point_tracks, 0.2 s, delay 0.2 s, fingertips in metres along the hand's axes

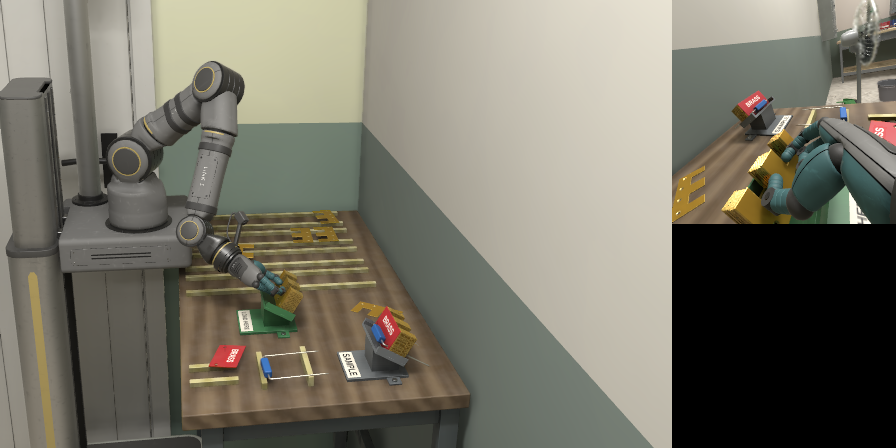R -104 129 1623, 82 44 38, 22 38 -90, 10, tips 14 22 91, 15 53 92, 6 37 53. Base. Camera 1626, 3 -93 -36
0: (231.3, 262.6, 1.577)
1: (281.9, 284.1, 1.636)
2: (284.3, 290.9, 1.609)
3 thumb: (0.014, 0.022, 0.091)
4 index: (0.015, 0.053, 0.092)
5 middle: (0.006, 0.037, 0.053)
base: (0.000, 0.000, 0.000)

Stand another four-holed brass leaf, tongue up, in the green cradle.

0: (231.2, 262.6, 1.577)
1: (281.5, 283.6, 1.639)
2: (284.3, 291.6, 1.607)
3 thumb: (0.014, 0.018, 0.091)
4 index: (0.014, 0.058, 0.092)
5 middle: (0.006, 0.037, 0.055)
